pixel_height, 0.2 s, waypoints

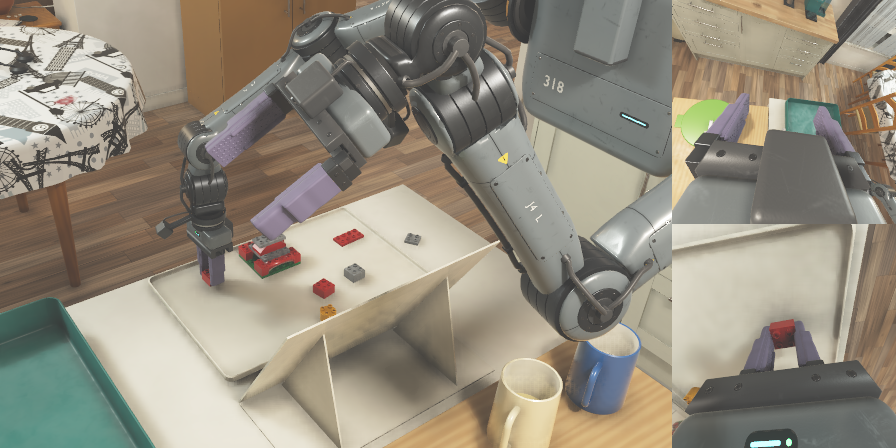R -218 951 1219, 0 100 0, -62 0 79, 30. L -66 345 570, -76 58 -30, -47 -17 86, 94. Base. Camera 984, 2 56 83, 100 -3 0

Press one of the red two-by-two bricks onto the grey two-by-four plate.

R216256066500501500470 L245183639 B500500500
